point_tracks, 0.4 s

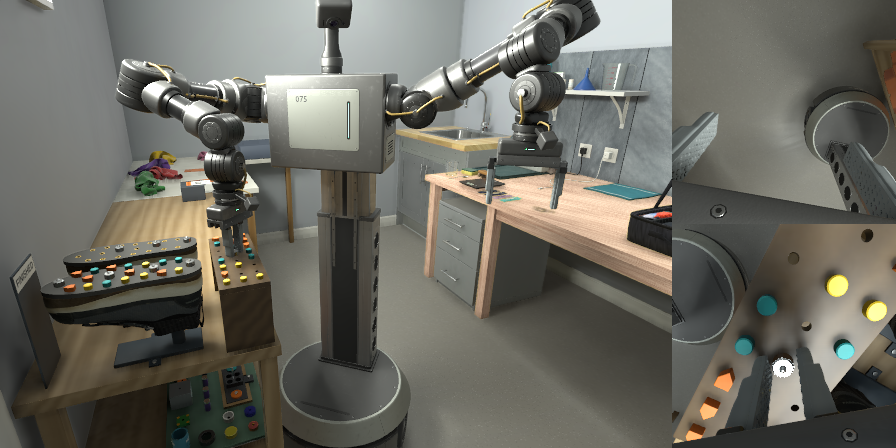R -250 63 998, 1 94 34, -43 31 -85, 23. L 376 -49 825, 1 94 34, -95 -10 31, 110. Base. Camera 569, -1 -94 -34
0: (228.2, 201.7, 0.957)
1: (238.9, 245.3, 1.016)
2: (227.5, 251.7, 0.980)
10: (528.8, 139.3, 0.784)
11: (486.0, 196.3, 0.845)
12: (555.5, 201.6, 0.805)
base: (0.000, 0.000, 0.000)

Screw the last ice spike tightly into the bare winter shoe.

0: (227.8, 200.5, 0.957)
1: (235.5, 245.9, 1.006)
2: (230.2, 248.8, 0.989)
10: (528.9, 139.3, 0.784)
11: (486.0, 196.3, 0.845)
12: (555.5, 201.6, 0.805)
